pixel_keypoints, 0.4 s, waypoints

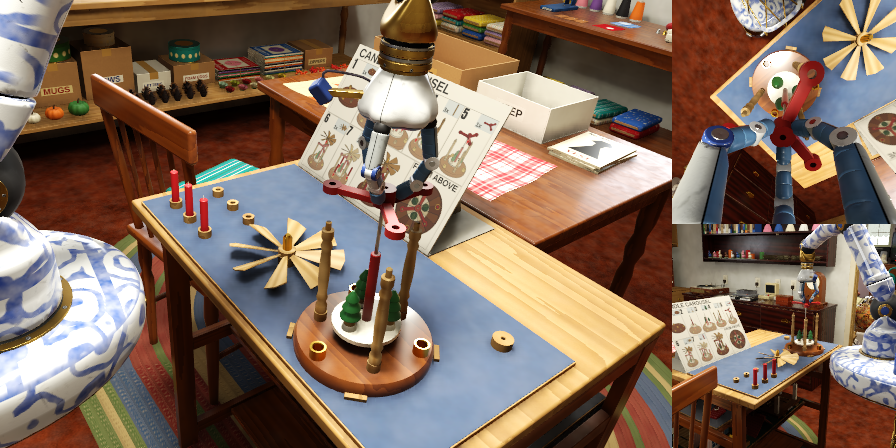R 62 -45 731, -9 86 51, 49 -40 77, 22, tips 0 -20 145, 16 9 145, -16 9 145. Base. Camera 606, 9 -85 -52

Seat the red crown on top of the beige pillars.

R561309504542454511551444495t500518491i477487486m523487486 B500500500
